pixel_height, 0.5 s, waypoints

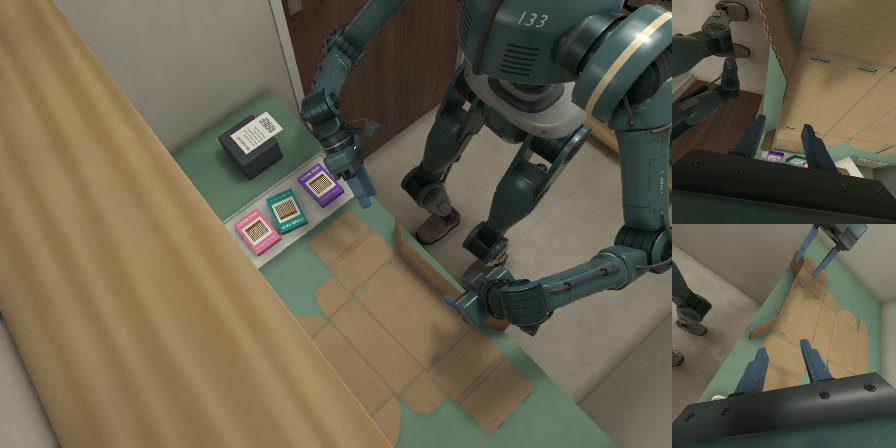R -27 900 500, 40 70 -59, -20 -56 -80, 45. L 150 953 302, -32 87 38, -78 -1 -63, 51. Base. Camera 1060, -9 90 44, 99 10 0

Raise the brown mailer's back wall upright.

R367195160 L446285056490495511456 B500500500
